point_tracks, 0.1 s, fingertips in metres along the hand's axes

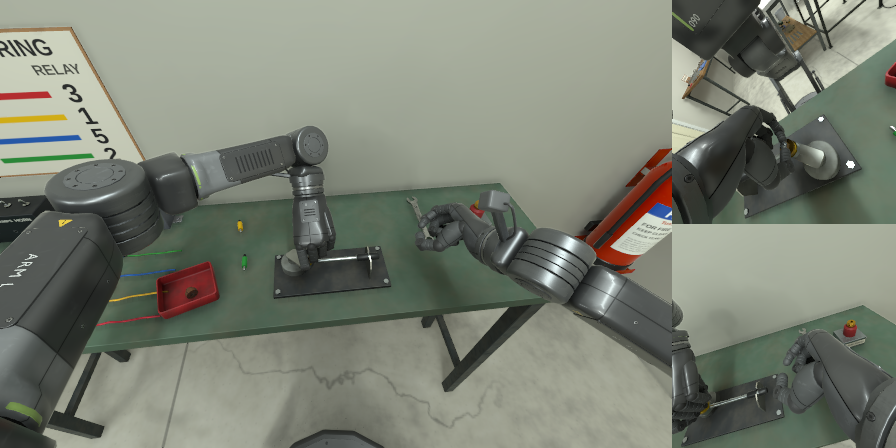R 150 16 542, -71 24 66, 37 -67 64, 5, tips 17 33 106, 18 62 108, 7 44 74, -10 41 66, -21 39 59. L -57 72 597, 1 70 72, -14 -71 69, 1, tips 18 -34 106, 20 -57 108, 7 -45 63, -10 -43 56, -22 -41 51. Head 2 45. Camera 1404, 0 -69 -72
0: (482.2, 214.9, 0.462)
1: (413.8, 236.2, 0.534)
2: (416.4, 226.9, 0.550)
3 thumb: (0.017, 0.033, 0.106)
4 index: (0.018, 0.062, 0.108)
5 middle: (0.007, 0.044, 0.074)
6 ring: (-0.010, 0.041, 0.066)
7 little: (-0.021, 0.039, 0.059)
10: (301.7, 216.3, 0.511)
11: (307.0, 253.7, 0.604)
12: (307.7, 261.9, 0.590)
13 thumb: (0.018, -0.034, 0.106)
14 index: (0.020, -0.057, 0.108)
15 middle: (0.007, -0.045, 0.063)
16 ring: (-0.010, -0.043, 0.056)
17 little: (-0.022, -0.041, 0.051)
head: (0.031, 0.779)

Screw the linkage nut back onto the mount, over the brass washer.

0: (482.3, 215.0, 0.463)
1: (413.9, 236.2, 0.534)
2: (416.5, 226.9, 0.550)
4 index: (0.018, 0.061, 0.107)
5 middle: (0.006, 0.044, 0.075)
10: (302.6, 216.7, 0.510)
11: (307.0, 254.4, 0.603)
12: (308.1, 262.0, 0.589)
13 thumb: (0.019, -0.034, 0.106)
14 index: (0.022, -0.057, 0.108)
15 middle: (0.007, -0.045, 0.062)
head: (0.030, 0.778)
